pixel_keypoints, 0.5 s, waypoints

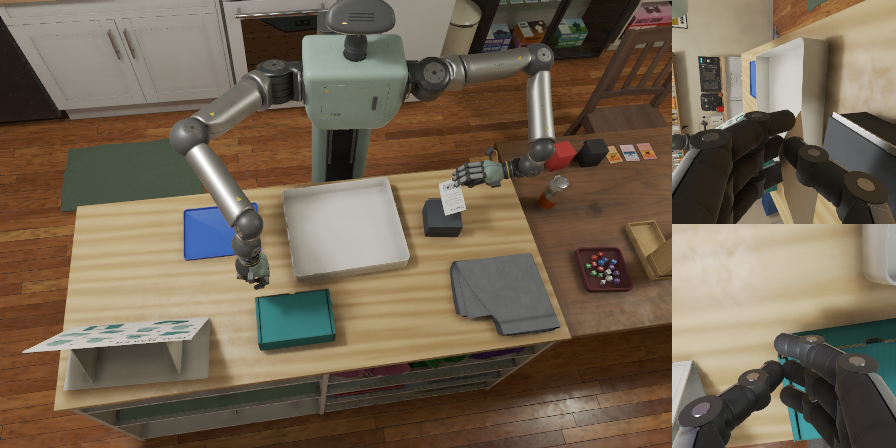R -243 167 1540, -4 50 87, 100 -4 6, 0, tips 0 -9 145, 23 2 146, 0 6 147, -23 3 146. L 411 -150 1720, -94 17 29, 34 46 82, 0, tips 0 8 144, 23 -1 145, 0 -6 148, -23 -3 145. Base. Camera 1584, 4 -49 -87

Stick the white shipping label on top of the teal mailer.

R416555500417581500423581500t500502499i500500500m500496498r500500500 L658423500621435500621430500t500492496i500499500m500510496r500502499 B501492500
